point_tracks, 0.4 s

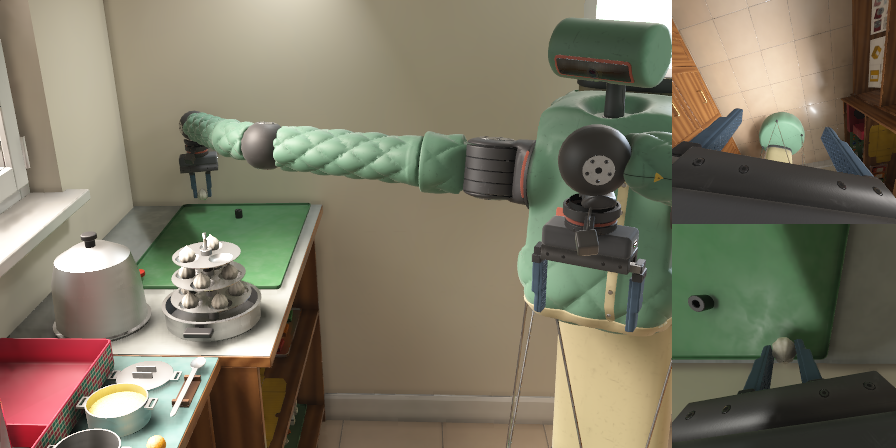R -402 -93 2411, 5 93 36, -99 10 -10, 30. L 329 115 1062, 5 93 36, -84 -16 52, 110. Base. Camera 830, -5 -93 -36
0: (196.8, 153.7, 2.368)
1: (209.9, 191.3, 2.414)
2: (193.0, 192.8, 2.409)
10: (589.3, 225.8, 1.018)
11: (535.8, 299.7, 1.095)
12: (634.0, 320.7, 1.028)
base: (0.000, 0.000, 0.000)

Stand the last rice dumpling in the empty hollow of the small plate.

0: (196.2, 140.8, 2.291)
1: (209.4, 179.9, 2.337)
2: (192.4, 181.4, 2.331)
10: (589.6, 226.1, 1.018)
11: (536.1, 300.0, 1.095)
12: (634.3, 321.1, 1.027)
